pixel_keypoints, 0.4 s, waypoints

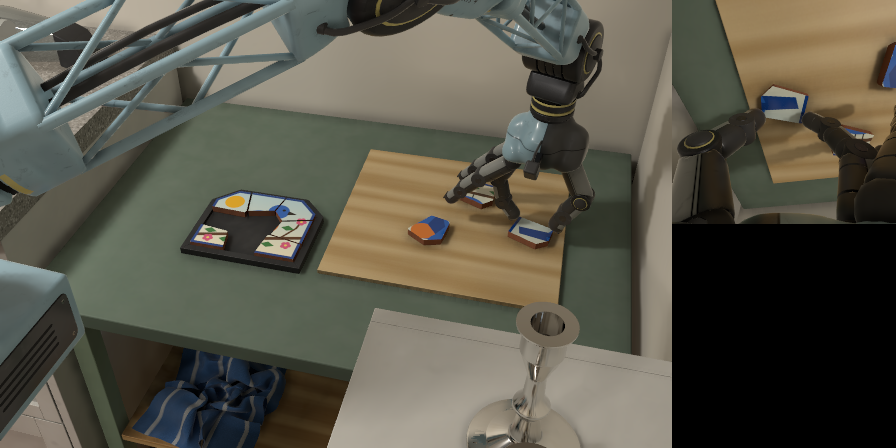R 303 -17 1203, 3 78 63, -88 -28 38, 44, tips 0 -35 176, 30 124 157, 0 33 178, -30 125 157. Camera 1587, -3 -77 -63

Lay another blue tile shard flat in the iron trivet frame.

R706381500718489499674471501t500501500i500500500m500500500r500500500
